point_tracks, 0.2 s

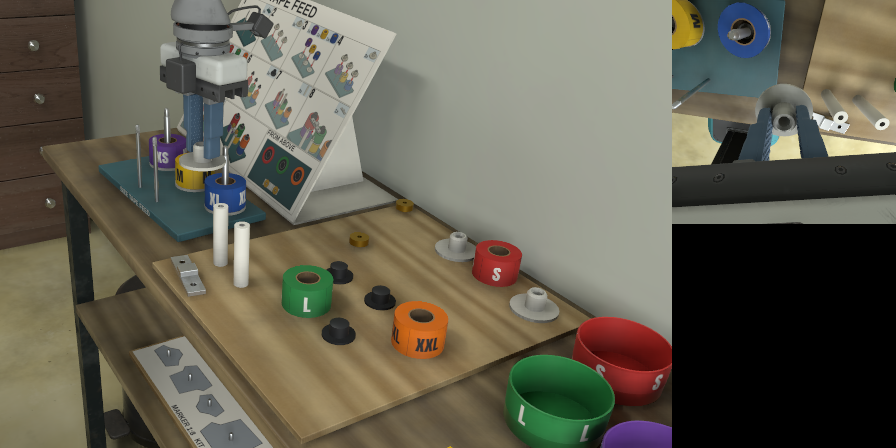R -169 -101 971, -8 90 44, 75 34 -56, 23. Camera 1319, 7 -89 -45
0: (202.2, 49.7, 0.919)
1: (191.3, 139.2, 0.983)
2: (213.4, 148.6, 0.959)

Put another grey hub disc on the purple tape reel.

0: (192.3, 37.2, 0.962)
1: (184.1, 123.5, 1.026)
2: (201.0, 131.5, 1.005)
